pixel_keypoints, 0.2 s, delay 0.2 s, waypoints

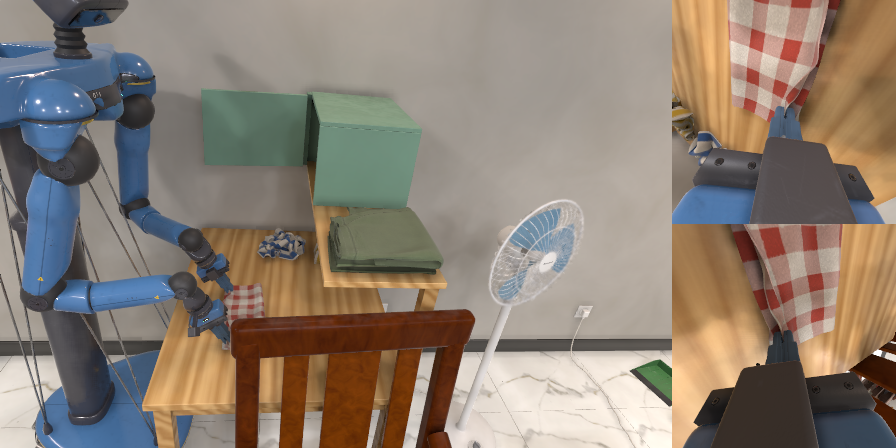R -322 334 1232, 39 76 52, 90 -44 -4, 3. L -368 218 1434, 40 75 53, -89 45 3, 3. Base. Camera 932, 10 -87 -47

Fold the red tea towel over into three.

R367628500385671500395664500 L372556500388596500396590500 B500499500
